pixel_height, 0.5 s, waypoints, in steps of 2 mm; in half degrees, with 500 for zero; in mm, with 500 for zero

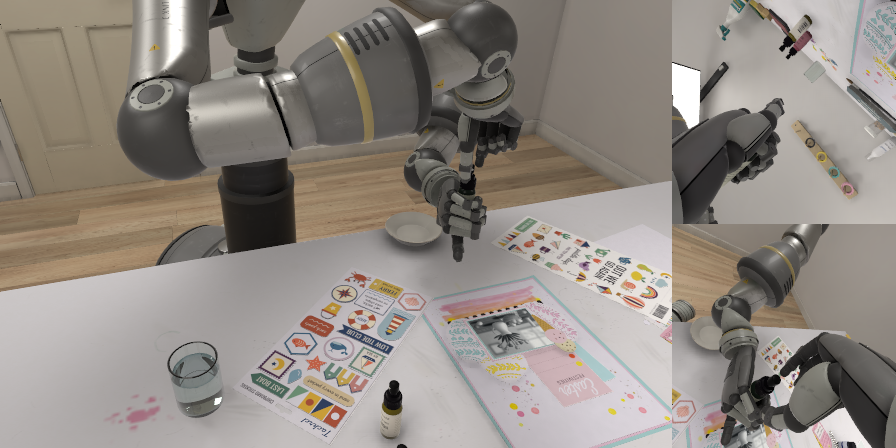R 182 291 594, 0 100 0, 55 0 83, 24, tips 13 14 104, 13 65 105, 5 36 62, -8 34 55, -18 33 50. L 224 376 570, 76 -6 -64, 65 5 76, 0, tips 45 -84 65, 19 -40 49, 4 -35 59, -10 -34 59, -24 -40 64. Camera 1293, 0 54 84, 100 0 0

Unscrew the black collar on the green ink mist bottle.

R459156507488492470501t500500500i500500500m500500500l500500500 L498230459t501501500i501499498m500499496r500500497l500501499
